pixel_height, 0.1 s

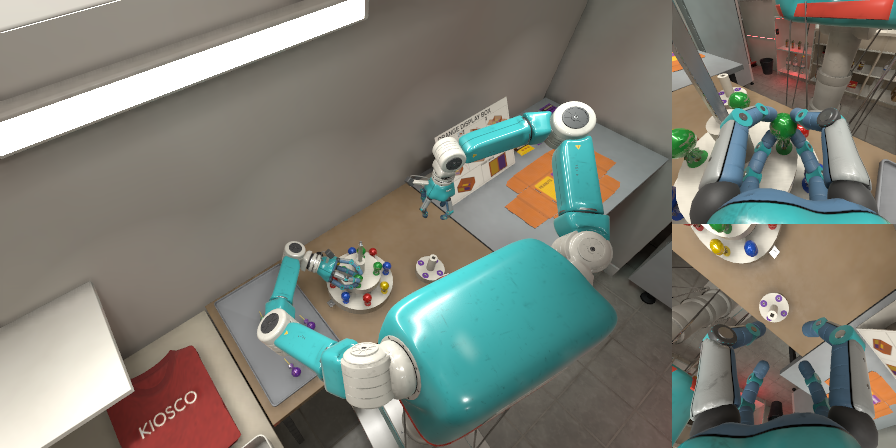R 269 860 726, 0 100 0, 81 0 59, 56, tips 0 -35 123, 35 0 123, 0 34 123, -35 0 123. L 33 1029 589, 93 22 -28, -6 -68 -73, 24, tips 0 18 123, 19 0 123, 0 -19 123, -18 0 123. Base. Camera 1163, -3 79 62, 100 3 0

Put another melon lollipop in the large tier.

R433208303500500500501t500499500i500500500m500500500r500500500 L356278131500500500485t500486493i479500489m501521489r519500490 B500500500
